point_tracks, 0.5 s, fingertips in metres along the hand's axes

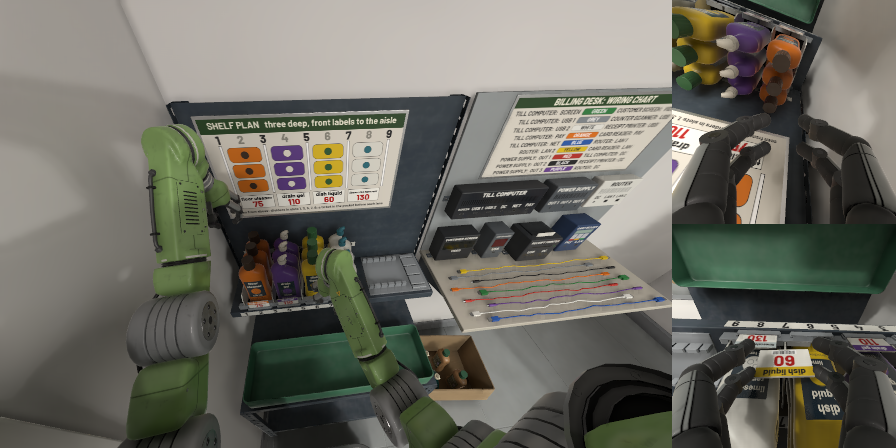R -13 234 756, -4 53 85, -99 12 -12, 63, tips 18 -40 147, 18 40 147, -18 42 146, -18 -42 146. L -312 -18 631, -7 47 88, -93 30 -23, 29, tips 19 23 147, 18 -23 147, -18 -23 147, -18 23 147. Base. Camera 1693, 0 -76 -65
0: (332.2, 281.1, 0.655)
1: (343.3, 290.3, 0.761)
2: (318.9, 294.2, 0.751)
3 thumb: (0.018, -0.040, 0.147)
4 index: (0.018, 0.040, 0.147)
5 middle: (-0.018, 0.042, 0.146)
6 ring: (-0.018, -0.042, 0.146)
10: (205.3, 191.0, 0.525)
11: (214.8, 219.1, 0.625)
12: (233.1, 214.0, 0.637)
13 thumb: (0.019, 0.023, 0.147)
14 index: (0.018, -0.023, 0.147)
15 middle: (-0.018, -0.023, 0.147)
16 ring: (-0.018, 0.023, 0.147)
base: (0.000, 0.000, 0.000)

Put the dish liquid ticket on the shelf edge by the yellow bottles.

0: (313.1, 288.0, 0.677)
1: (326.9, 296.8, 0.781)
2: (302.9, 299.2, 0.775)
5 middle: (-0.018, 0.031, 0.146)
6 ring: (-0.018, -0.031, 0.145)
10: (205.0, 191.1, 0.525)
11: (214.6, 219.2, 0.625)
12: (232.8, 214.1, 0.636)
13 thumb: (0.018, 0.023, 0.146)
15 middle: (-0.018, -0.024, 0.147)
